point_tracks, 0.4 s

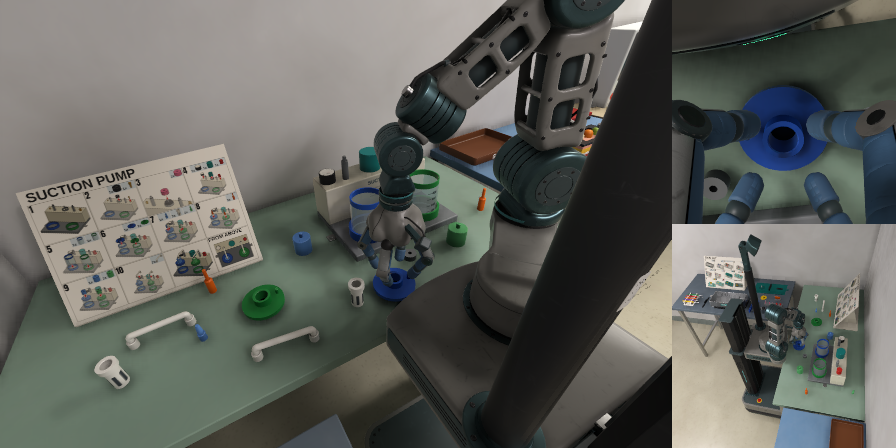R 122 89 659, 9 80 59, -89 -20 41, 57, tips 0 -38 158, 37 0 158, 0 38 158, -38 0 157. Base. Camera 534, -9 -80 -59
0: (394.2, 219.2, 0.588)
1: (411.0, 270.1, 0.643)
2: (375.7, 260.9, 0.674)
3: (0.000, -0.038, 0.158)
4: (0.037, 0.000, 0.158)
5: (0.000, 0.038, 0.158)
6: (-0.038, 0.000, 0.157)
base: (0.000, 0.000, 0.000)

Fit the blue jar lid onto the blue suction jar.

0: (394.4, 222.2, 0.592)
1: (409.1, 272.2, 0.649)
2: (377.5, 263.7, 0.677)
3: (0.000, -0.033, 0.158)
4: (0.032, 0.000, 0.158)
5: (0.000, 0.032, 0.158)
6: (-0.033, 0.000, 0.157)
